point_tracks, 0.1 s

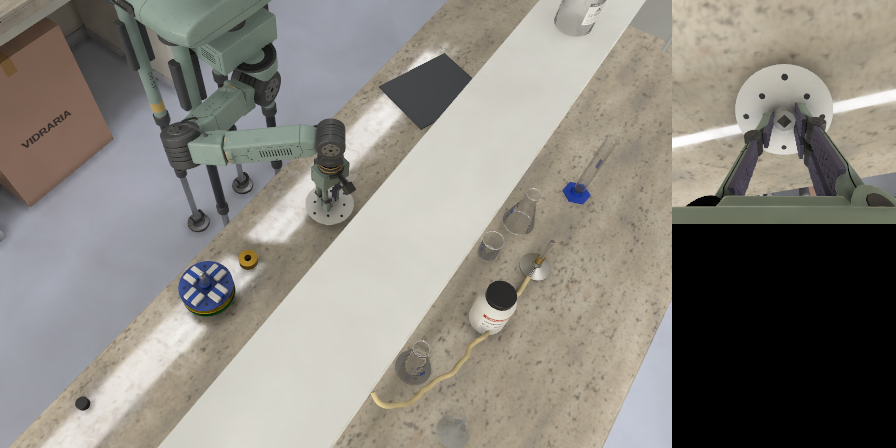R -17 -68 1524, -2 52 85, -77 53 -34, 26. Base. Camera 2219, 2 -52 -86
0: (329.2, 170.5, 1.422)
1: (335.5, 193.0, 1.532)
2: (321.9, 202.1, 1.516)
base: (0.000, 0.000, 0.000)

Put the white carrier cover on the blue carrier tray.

0: (327.7, 162.9, 1.386)
1: (333.2, 186.6, 1.497)
2: (321.3, 195.5, 1.481)
